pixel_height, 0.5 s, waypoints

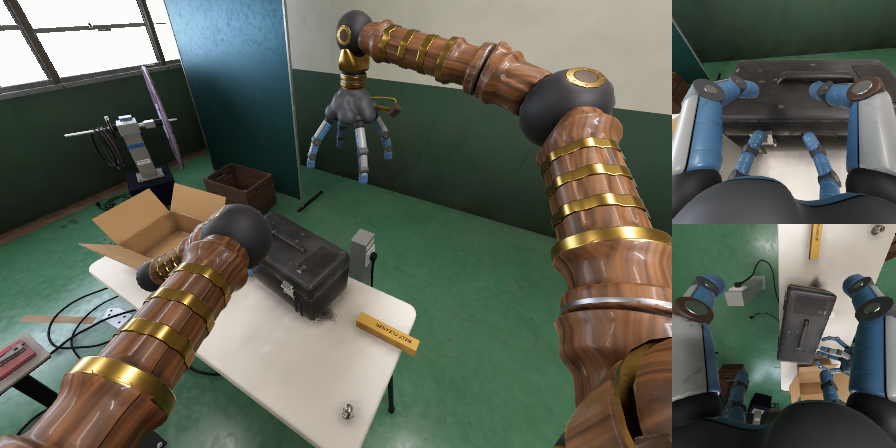R 40 339 712, 0 100 0, -97 0 -25, 195, tips 0 -110 179, 109 0 179, 0 109 179, -109 0 179. L -293 648 685, 59 35 73, 71 -66 -26, 97, tips 0 60 179, 60 0 179, 3 -56 178, -60 0 179. Camera 846, 0 62 78, 100 0 0

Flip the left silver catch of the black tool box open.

R350158507 L245250192500500499507t500500500i500500500m494492501r500500500
